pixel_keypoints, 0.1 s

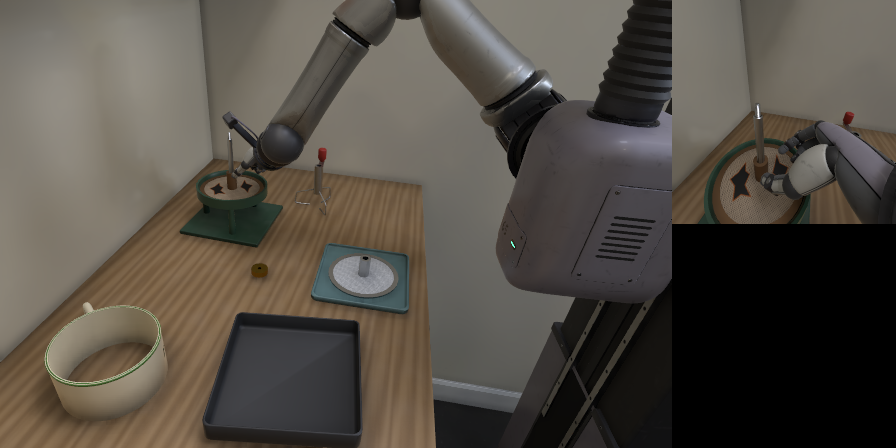R -191 -111 863, -72 45 54, 31 -48 82, 20, tips 13 17 104, 13 62 105, 6 37 62, -8 34 55. Base. Camera 1359, 7 -85 -52

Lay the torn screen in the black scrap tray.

R435380517394432519402422513t500499500i500501500m500500501r500500501 B500500500
